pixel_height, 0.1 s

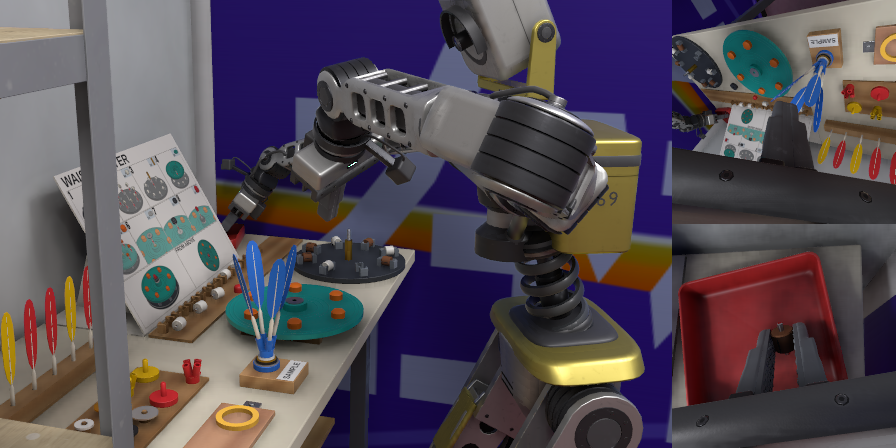R -257 561 1856, -62 79 3, 6 0 100, 18. L -7 291 1070, -12 82 56, -71 33 -63, 0. Base. Camera 582, 0 28 96, 100 -1 0

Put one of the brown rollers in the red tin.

R220231021500500500515 L327208291 B500500500
